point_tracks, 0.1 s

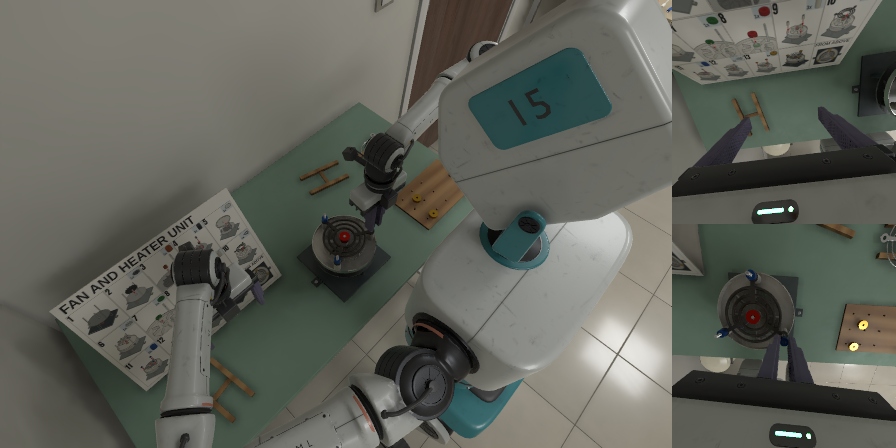R 93 -3 970, 0 52 85, 77 -55 33, 15. L -216 206 823, 0 52 85, 70 -61 37, 124. Camera 1809, 0 -52 -85
0: (376.3, 194.1, 0.868)
1: (367.1, 225.8, 0.965)
2: (377.2, 218.2, 0.976)
10: (219.1, 299.9, 0.721)
11: (259.9, 296.6, 0.850)
12: (205.6, 344.1, 0.797)

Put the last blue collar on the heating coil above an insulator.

0: (376.2, 195.7, 0.873)
1: (369.1, 225.4, 0.972)
2: (374.9, 221.1, 0.979)
10: (219.0, 300.0, 0.721)
11: (259.8, 296.6, 0.850)
12: (205.6, 344.1, 0.797)
